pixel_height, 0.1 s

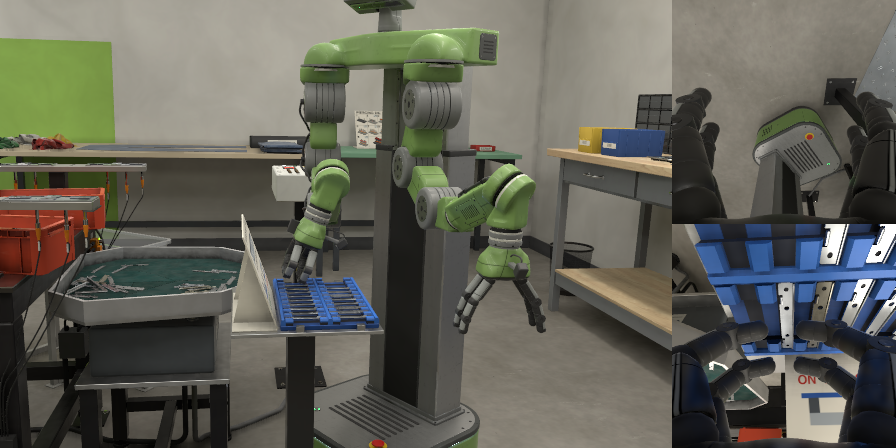R -96 408 1465, -36 93 -5, 13 0 -99, 22, tips 19 -20 131, 18 18 131, -18 16 130, -18 -16 130. L 315 400 1163, 0 100 0, -99 0 -10, 126, tips 18 74 147, 18 -74 147, -18 -74 147, -18 74 147. Base. Camera 514, 0 18 98, 100 -2 0

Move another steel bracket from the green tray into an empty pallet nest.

R288269120500500500502t500500499i500502500m500504500r500497500 L498322114 B500500500
